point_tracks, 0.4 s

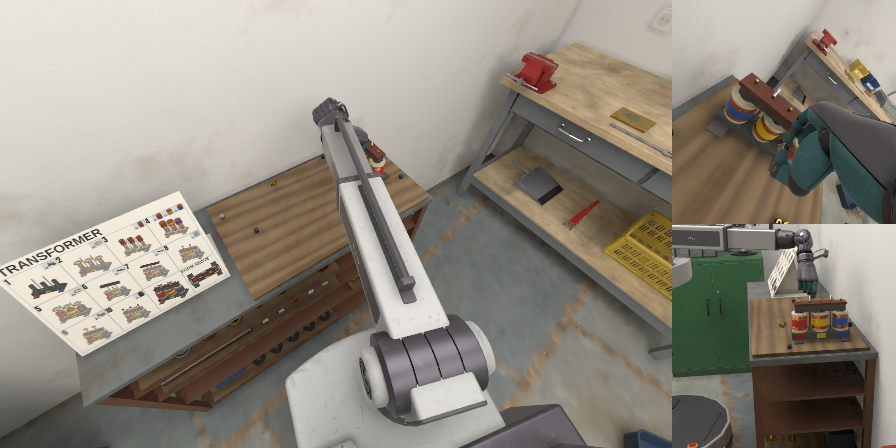R 58 -254 1013, -2 58 82, 84 -44 33, 0, tips 18 35 105, 19 59 104, 7 32 71, -8 28 65, -17 31 57. Base. Camera 837, 0 -57 -82
0: (353.7, 122.2, 0.915)
1: (349.0, 152.4, 1.010)
2: (353.6, 150.4, 1.016)
3: (0.018, 0.035, 0.105)
4: (0.019, 0.059, 0.104)
5: (0.007, 0.032, 0.071)
6: (-0.008, 0.028, 0.065)
7: (-0.017, 0.031, 0.057)
base: (0.000, 0.000, 0.000)

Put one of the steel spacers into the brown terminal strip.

0: (374.8, 106.2, 0.891)
1: (367.6, 138.8, 0.985)
2: (372.3, 136.9, 0.992)
3: (0.018, 0.041, 0.100)
4: (0.020, 0.051, 0.100)
5: (0.007, 0.033, 0.070)
6: (-0.008, 0.028, 0.063)
7: (-0.016, 0.031, 0.057)
